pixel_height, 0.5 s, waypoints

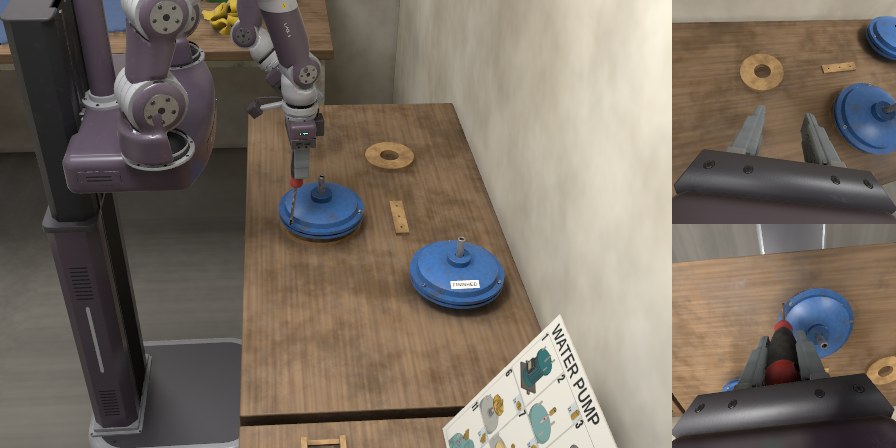R -54 881 1330, -1 100 0, -18 0 98, 33. L -35 910 1656, 70 69 -19, -26 0 -96, 48. Base. Camera 1080, 1 61 79, 100 -2 0

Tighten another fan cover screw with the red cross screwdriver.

R300167200501377501469 L312101170 B500500500
